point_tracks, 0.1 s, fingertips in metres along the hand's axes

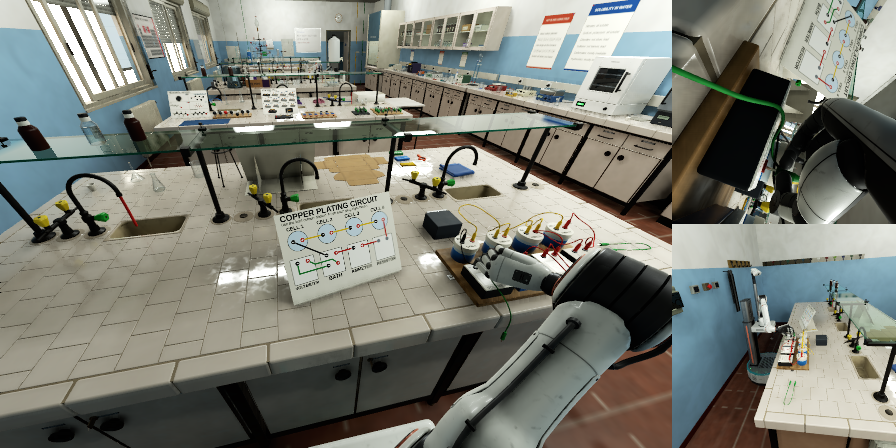R 537 120 870, 15 -28 95, -98 -14 11, 0, tips 23 52 155, 26 78 157, 9 64 90, -14 61 80, -31 59 72. Base. Camera 1599, 0 -81 -58
0: (505.6, 273.5, 0.757)
1: (491.4, 257.9, 0.869)
2: (485.4, 257.0, 0.872)
3 thumb: (0.023, 0.052, 0.155)
4 index: (0.026, 0.078, 0.157)
5 middle: (0.009, 0.064, 0.090)
6 ring: (-0.014, 0.061, 0.080)
7 little: (-0.031, 0.059, 0.072)
base: (0.000, 0.000, 0.000)

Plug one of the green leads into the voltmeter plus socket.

0: (505.1, 274.6, 0.759)
1: (491.0, 258.9, 0.872)
2: (485.0, 258.0, 0.874)
3 thumb: (0.025, 0.060, 0.152)
4 index: (0.027, 0.071, 0.154)
6 ring: (-0.015, 0.061, 0.080)
